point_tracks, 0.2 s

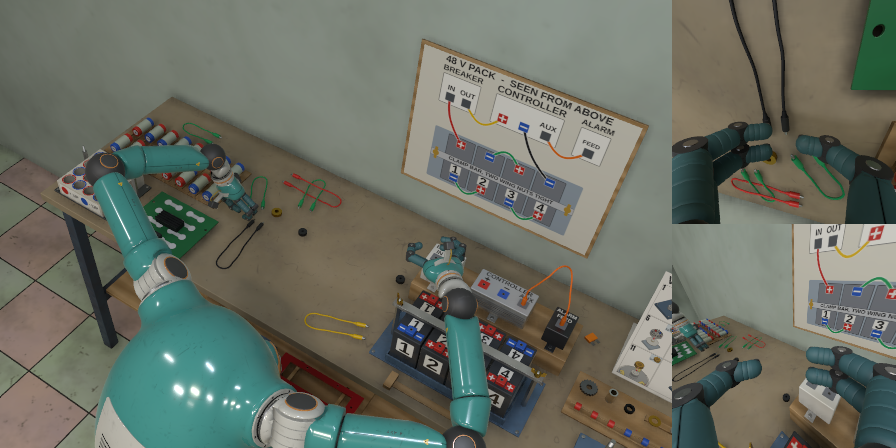R 224 44 1745, -16 -54 83, 99 -7 14, 42, tips 0 -30 130, 12 29 130, -12 29 131. L -269 -30 2140, 27 64 72, -76 -32 57, 22, tips 0 20 130, 12 -19 131, -12 -19 130. Base. Camera 1603, 5 -68 -73
0: (443.6, 271.7, 1.645)
1: (416.8, 242.5, 1.740)
2: (442.1, 240.6, 1.749)
3: (0.000, -0.030, 0.130)
4: (0.012, 0.029, 0.130)
5: (-0.012, 0.029, 0.131)
10: (227.4, 184.9, 2.054)
11: (237.9, 210.6, 2.152)
12: (247.8, 215.1, 2.128)
13: (0.000, 0.020, 0.130)
14: (0.012, -0.019, 0.131)
15: (-0.012, -0.019, 0.130)
base: (0.000, 0.000, 0.000)

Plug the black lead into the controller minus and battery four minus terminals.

0: (443.6, 271.6, 1.646)
1: (416.7, 242.5, 1.740)
2: (442.2, 240.6, 1.749)
5: (-0.012, 0.029, 0.130)
10: (232.9, 184.0, 2.058)
11: (243.8, 210.7, 2.153)
12: (252.1, 216.3, 2.126)
13: (0.000, 0.020, 0.129)
14: (0.012, -0.020, 0.130)
